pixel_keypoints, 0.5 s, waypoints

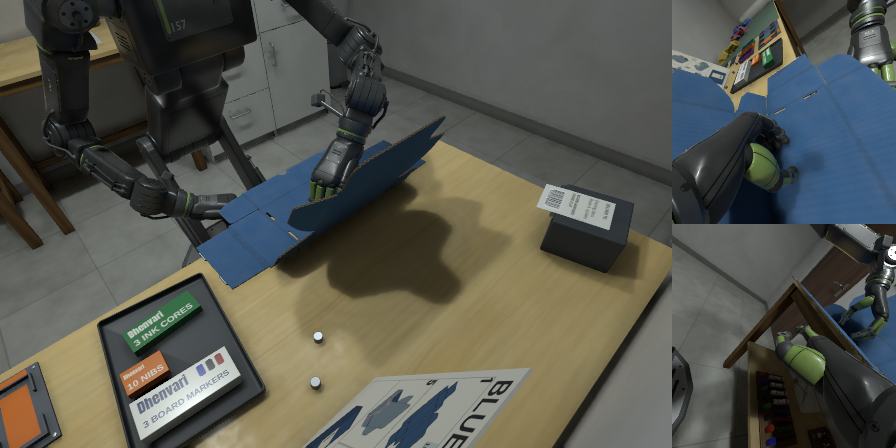R -231 8 953, 39 64 67, 88 -48 -6, 46, tips 51 88 76, 26 143 97, 4 153 102, -18 145 97, -18 39 54. L -13 -46 810, 3 71 70, 59 -58 56, 36, tips 14 -21 124, 21 -72 125, 4 -72 125, -13 -73 121, -27 -76 110. Base. Camera 1327, -5 -72 -70

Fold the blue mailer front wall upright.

R377452501396510500415494501t501500500i500500500m500499501r500500500l500500500 L490406518499466513486483521t501489498i500505499m500503499r500500500l500500500 B500500500
